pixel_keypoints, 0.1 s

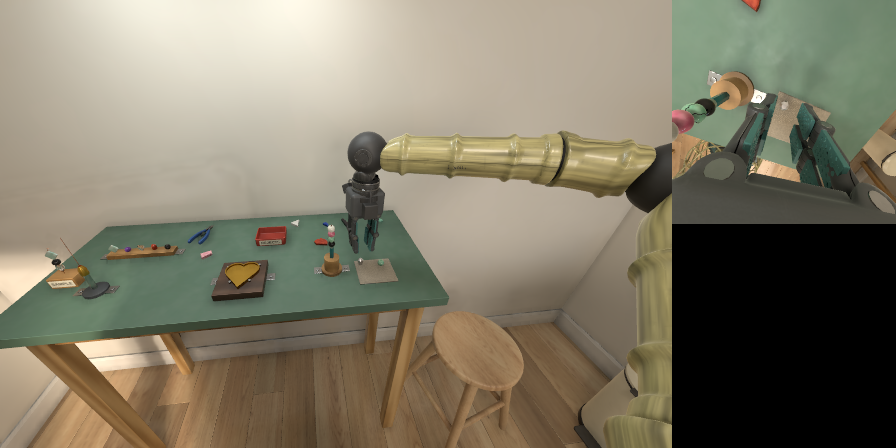R 67 45 664, 0 85 52, 97 -12 20, 29. Camera 469, 0 -85 -53

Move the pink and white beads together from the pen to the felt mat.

R528434457516502461534498461
